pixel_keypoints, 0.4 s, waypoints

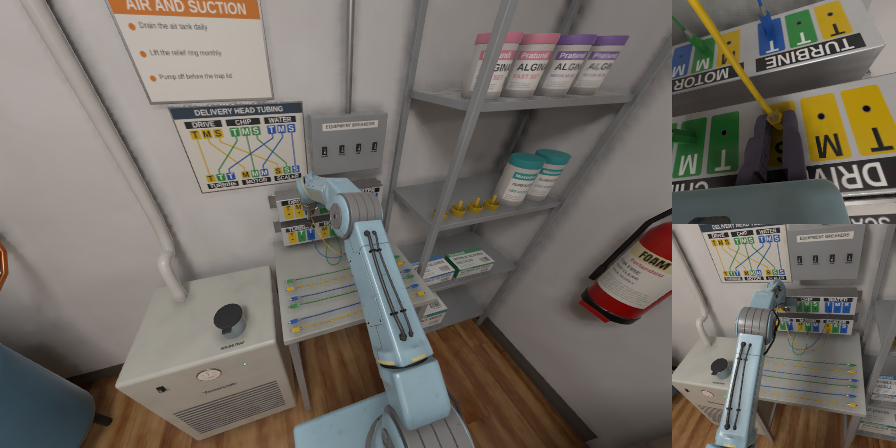R -119 -51 953, -15 40 90, -96 16 -23, 13. Camera 735, 0 -81 -59

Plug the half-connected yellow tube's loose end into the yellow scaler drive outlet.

R472459500476479503465481500
